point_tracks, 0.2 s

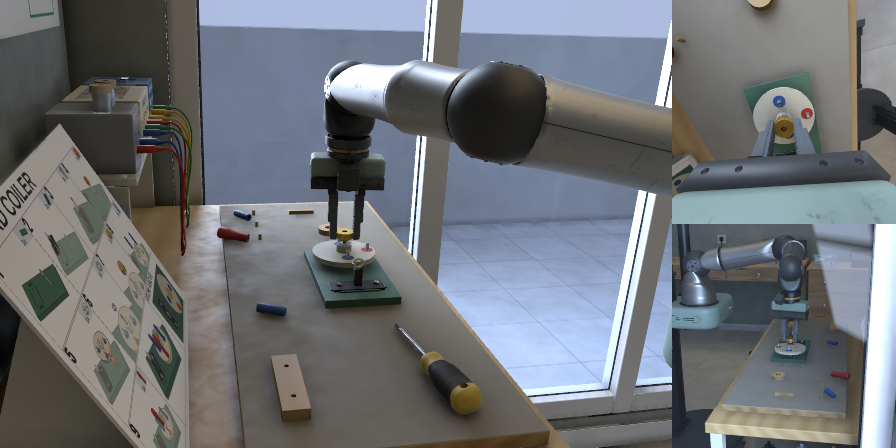R 14 11 1033, -4 95 32, 100 2 5, 25. Base. Camera 429, 3 -95 -32
0: (346.9, 155.1, 0.994)
1: (329.4, 229.4, 1.032)
2: (358.0, 230.0, 1.034)
base: (0.000, 0.000, 0.000)

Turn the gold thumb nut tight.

0: (346.8, 155.0, 0.994)
1: (337.7, 228.6, 1.036)
2: (349.6, 230.6, 1.029)
